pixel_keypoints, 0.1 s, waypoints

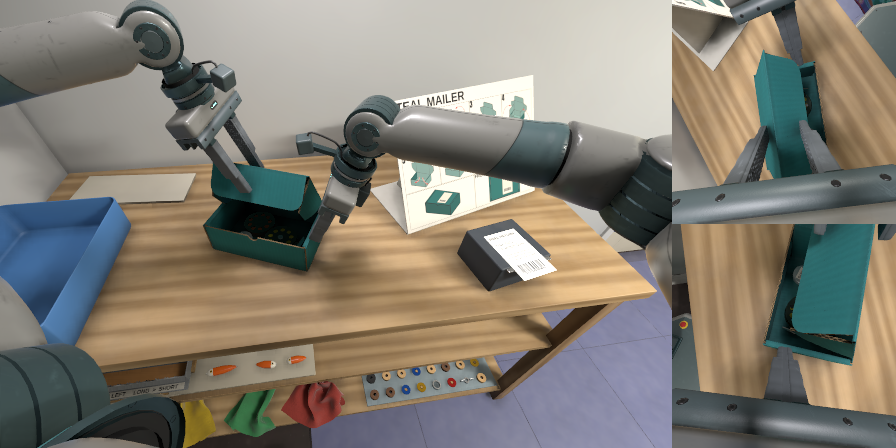R -39 20 613, -36 61 71, 18 -69 70, 0. L -168 -94 595, 29 60 74, -27 80 -54, 49. Base. Head 24 44. Camera 530, 1 -71 -70

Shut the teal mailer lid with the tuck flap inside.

R501458512479524509481513509 L373395507405479521417441507 B500500500 E501500
